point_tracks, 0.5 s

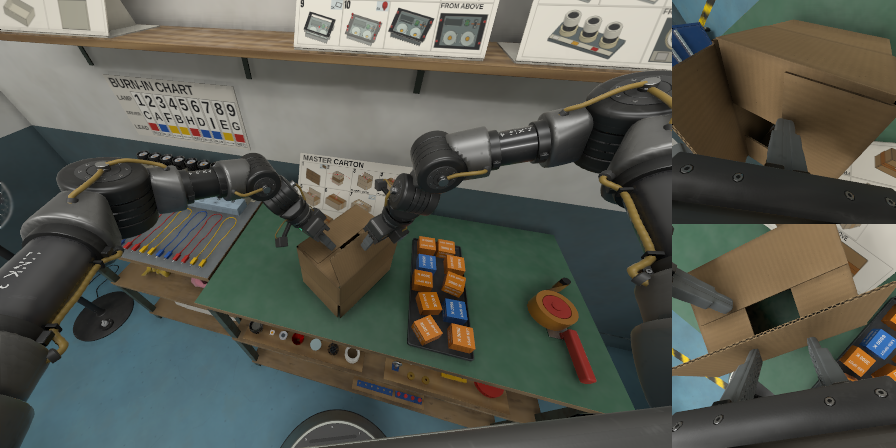R 103 42 649, -23 47 85, 81 -40 44, 56. L -16 60 697, 57 61 55, -52 -25 82, 0. Base. Head -5 47. Camera 759, 0 -69 -73
0: (393.5, 216.5, 0.547)
1: (363.1, 245.3, 0.632)
2: (384.3, 233.0, 0.666)
10: (302.5, 217.8, 0.632)
11: (327.8, 243.1, 0.706)
12: (331.3, 245.4, 0.689)
base: (0.000, 0.000, 0.000)
head: (-0.087, 0.813)

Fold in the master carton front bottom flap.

0: (390.3, 226.7, 0.591)
1: (361.4, 248.1, 0.683)
2: (381.1, 236.4, 0.713)
10: (302.5, 218.6, 0.634)
11: (327.6, 244.0, 0.708)
12: (331.1, 246.3, 0.691)
head: (-0.089, 0.814)
